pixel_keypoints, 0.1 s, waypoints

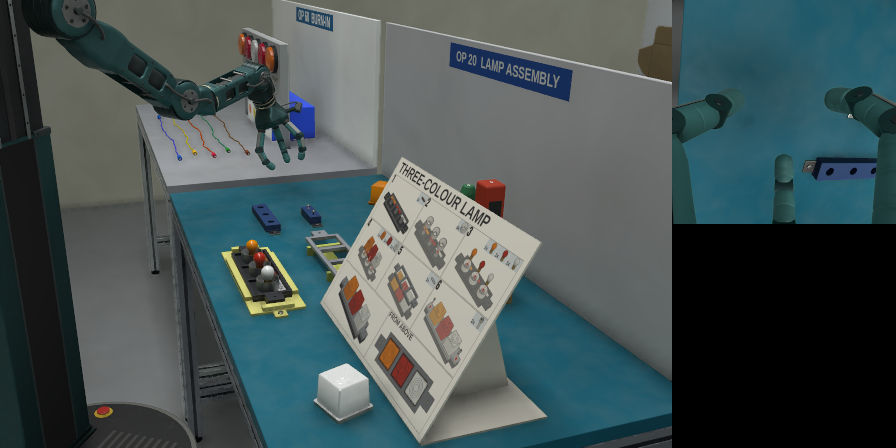R -135 -175 1936, 33 93 17, 4 17 -99, 75, tips 0 -46 152, 40 23 153, -40 23 152. Base. Camera 608, 1 -94 -35

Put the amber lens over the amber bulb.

R434339500450399502449404498t500500500i499500500m500500500 B538500500
